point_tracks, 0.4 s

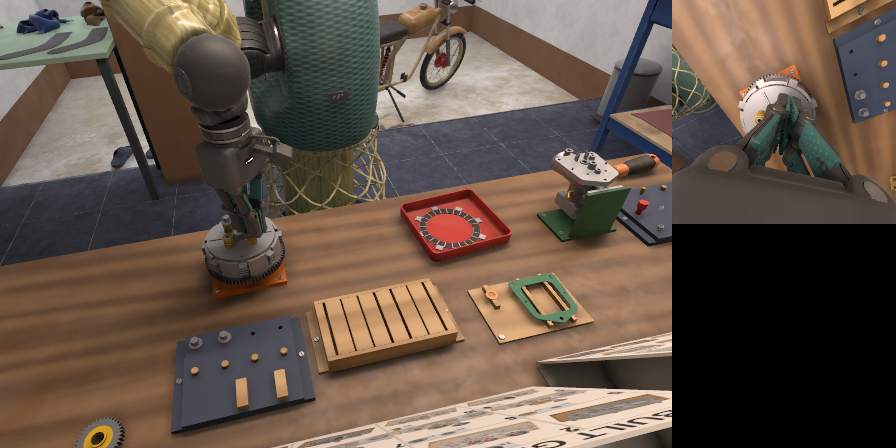R -135 -3 653, 5 76 65, -48 59 -65, 0. Base. Camera 529, -4 -76 -65
0: (231.3, 153.3, 0.575)
1: (251.3, 217.1, 0.659)
2: (243.2, 224.8, 0.646)
base: (0.000, 0.000, 0.000)

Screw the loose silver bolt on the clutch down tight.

0: (231.2, 153.1, 0.573)
1: (253.6, 213.8, 0.664)
2: (240.4, 227.4, 0.640)
